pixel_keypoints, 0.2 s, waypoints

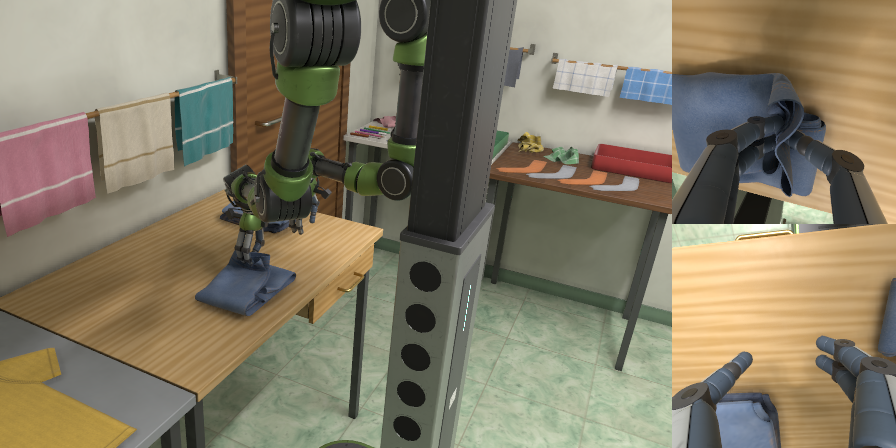R -93 -1 1798, -4 91 40, -46 34 -82, 69, tips 0 -44 146, 12 43 147, -12 43 147. L -238 96 1654, -13 96 26, 45 -18 88, 0, tips 0 6 141, 12 -9 144, -12 -9 144. Base. Camera 1631, 5 -91 -41

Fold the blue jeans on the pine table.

R469442500477489502460507498t500500500i500500500m500500500 L418488501416549501412552501t500482490i500516492m500517492
